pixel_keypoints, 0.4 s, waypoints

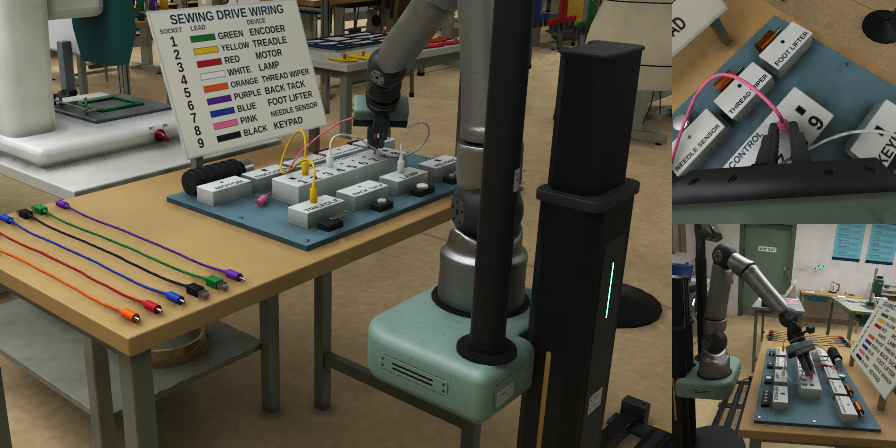R 85 -177 1801, -6 56 83, 100 2 6, 13. Base. Camera 539, 1 -94 -34

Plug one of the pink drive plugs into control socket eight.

R543331504533386503543387503 B500500500
